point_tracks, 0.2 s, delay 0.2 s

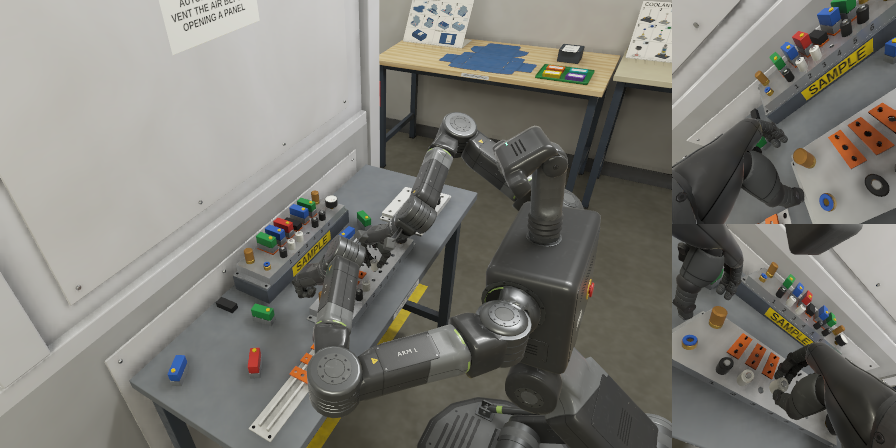R 107 104 1329, 4 78 63, -82 -33 46, 13, tips 15 34 123, 25 61 125, 7 63 125, -10 43 56, -22 42 51. L -45 186 1250, 8 79 60, 85 27 -46, 71, tips 15 -3 125, 24 -90 126, 6 -90 125, -10 -40 66, -21 -39 60. Base. Camera 970, -6 -80 -60
0: (375.1, 227.1, 1.254)
1: (379.7, 263.5, 1.321)
2: (369.4, 259.1, 1.336)
3: (0.015, 0.034, 0.123)
4: (0.025, 0.061, 0.125)
5: (0.007, 0.063, 0.125)
6: (-0.010, 0.043, 0.056)
7: (-0.022, 0.042, 0.051)
10: (312.6, 260.8, 1.178)
11: (332.5, 302.0, 1.229)
12: (302.8, 290.0, 1.271)
13: (0.015, -0.003, 0.125)
14: (0.024, -0.090, 0.126)
15: (0.006, -0.090, 0.125)
16: (-0.010, -0.040, 0.066)
17: (-0.021, -0.039, 0.060)
base: (0.000, 0.000, 0.000)

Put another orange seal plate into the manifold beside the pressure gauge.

0: (373.3, 234.8, 1.258)
1: (375.8, 269.9, 1.328)
2: (369.5, 267.1, 1.337)
3: (0.020, 0.064, 0.109)
4: (0.021, 0.045, 0.118)
5: (0.006, 0.048, 0.117)
7: (-0.021, 0.042, 0.051)
10: (300.8, 293.3, 1.112)
11: (322.3, 335.8, 1.162)
12: (291.3, 321.9, 1.204)
17: (-0.021, -0.039, 0.059)
